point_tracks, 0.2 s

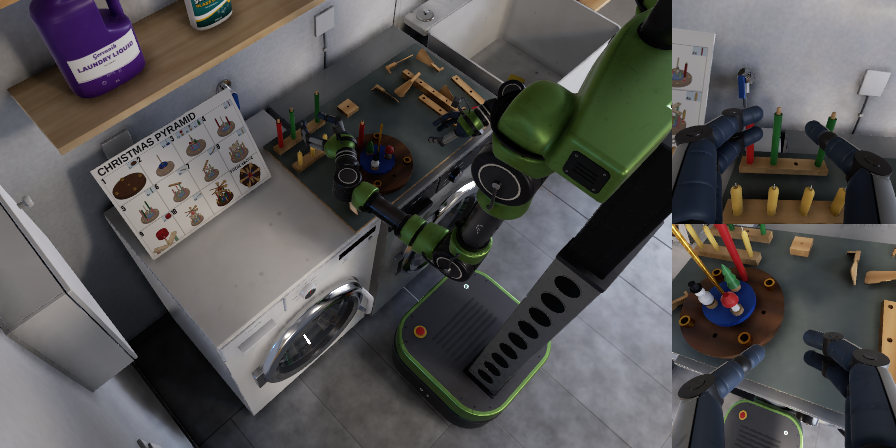R 294 -269 1590, -65 10 75, 43 -77 47, 39, tips 0 -28 145, 12 27 147, -12 27 147. L -63 -287 1530, -65 -64 41, 76 -56 32, 42, tips 0 30 146, 12 -29 146, -12 -29 147. Base. Camera 2198, 1 -51 -86
0: (469.9, 121.4, 1.500)
1: (432.1, 138.2, 1.576)
2: (438.8, 124.3, 1.604)
3: (0.000, -0.028, 0.145)
4: (0.012, 0.027, 0.147)
5: (-0.012, 0.027, 0.147)
10: (340.5, 146.1, 1.480)
11: (321.2, 115.8, 1.540)
12: (304.2, 126.7, 1.520)
13: (0.000, 0.030, 0.146)
14: (0.012, -0.029, 0.146)
15: (-0.012, -0.029, 0.147)
base: (0.000, 0.000, 0.000)

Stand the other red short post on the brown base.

0: (469.9, 121.4, 1.500)
1: (432.0, 138.3, 1.576)
2: (438.9, 124.2, 1.604)
4: (0.012, 0.028, 0.147)
5: (-0.012, 0.028, 0.147)
10: (322.1, 158.8, 1.522)
11: (302.3, 128.8, 1.578)
12: (286.0, 140.0, 1.556)
